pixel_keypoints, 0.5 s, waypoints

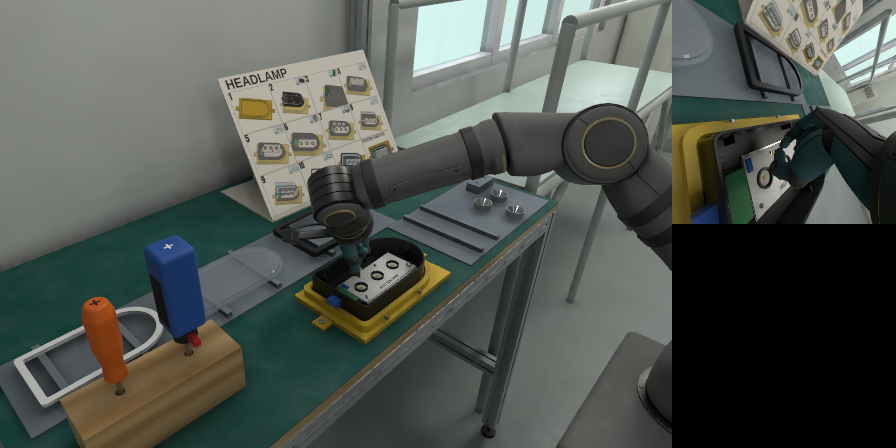R 39 75 806, 16 87 47, 20 -50 84, 0, tips 15 29 91, 16 47 91, 6 38 54. Base. Camera 507, 1 -86 -51

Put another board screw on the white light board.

R512473503522575501524562506t501504498i501496498m500500500 B500501500
